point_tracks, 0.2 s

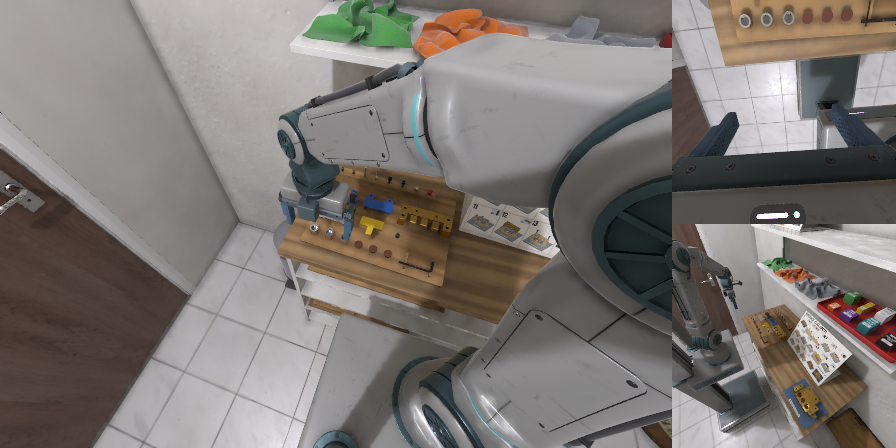R -35 3 562, 0 56 83, 95 27 -18, 110. Base. Head 19 56. Camera 729, 0 -56 -83
0: (314.0, 184.2, 0.463)
1: (288.2, 215.9, 0.574)
2: (348.6, 233.2, 0.550)
base: (0.000, 0.000, 0.000)
head: (0.328, 0.977)

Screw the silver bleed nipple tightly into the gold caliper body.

0: (313.8, 184.4, 0.462)
1: (288.0, 216.1, 0.573)
2: (348.4, 233.4, 0.550)
base: (0.036, 0.000, 0.000)
